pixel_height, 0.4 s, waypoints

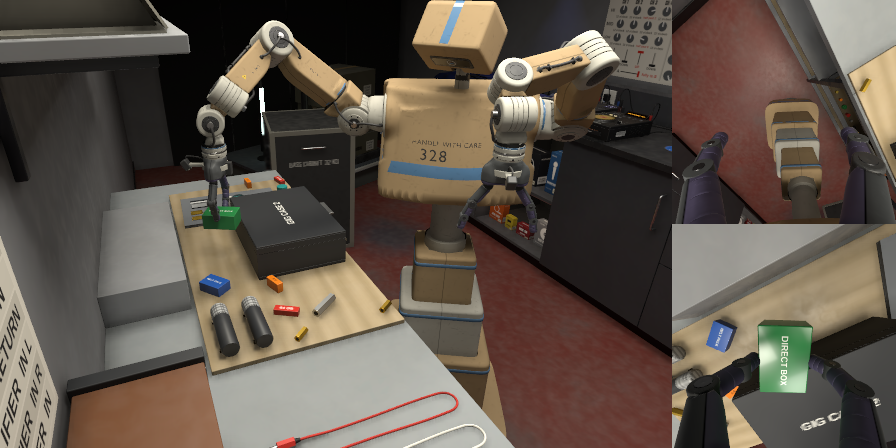R -303 522 1135, -1 100 1, 9 -1 100, 52, tips 0 -35 146, 0 34 146. L 340 457 913, 0 100 0, -99 0 14, 126, tips 0 75 146, 0 -74 147. Base. Camera 686, 0 45 90, 100 1 0

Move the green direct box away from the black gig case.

R262218176501470500485t500513497i500480495 L496223228500500500500 B500500500
